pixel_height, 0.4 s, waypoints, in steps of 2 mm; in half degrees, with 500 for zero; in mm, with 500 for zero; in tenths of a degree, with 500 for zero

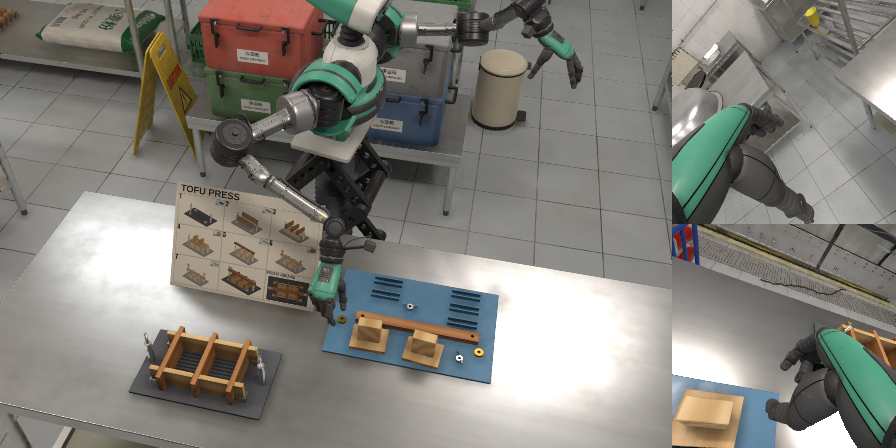R 12 1396 1136, 22 97 -12, -46 -1 -89, 24, tips 15 19 124, 15 74 126, 6 43 74, -10 40 66, -22 39 59. L 600 1055 1686, 0 100 0, -93 0 36, 96, tips 15 12 123, 21 -106 124, 4 -106 125, -13 -107 122, -28 -104 102. Base. Camera 2330, 0 69 72, 100 -1 0

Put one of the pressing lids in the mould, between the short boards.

R366313461501472499502t501499500i500501500m500501500r500500500l500500500 L552078637500500500500 B500500500
